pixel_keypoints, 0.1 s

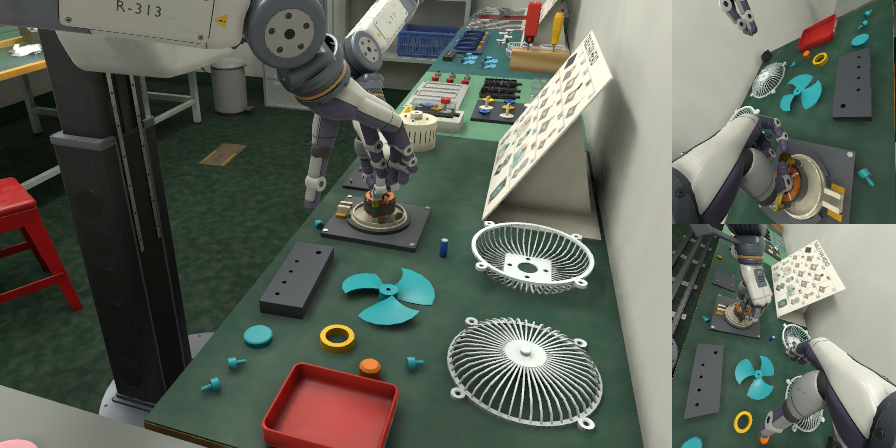R 18 -47 642, 0 88 47, 74 -31 59, 96, tips 15 -12 123, 21 106 124, 4 106 125, -13 107 122, -28 104 102. L 64 -46 898, 3 87 50, -42 -44 79, 2, tips 12 -33 107, 24 -57 108, 7 -44 74, -10 -41 65, -21 -39 59. Base. Camera 459, 0 -88 -48

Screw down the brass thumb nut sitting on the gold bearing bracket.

R516284500 L540351500536453498542459503t497496499i502502499m500500500r500500499l500500500 B500500500
